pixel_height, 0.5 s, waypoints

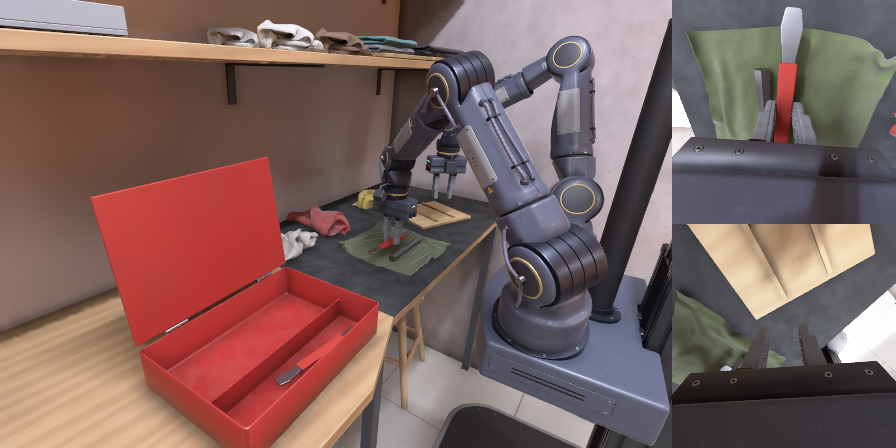R 343 355 1140, 0 100 0, 99 0 10, 34. L 163 424 947, 0 100 0, -75 0 66, 20. Base. Camera 471, 1 38 93, 100 -2 0

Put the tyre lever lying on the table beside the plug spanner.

R441193116 L395239028501492500496 B500500500
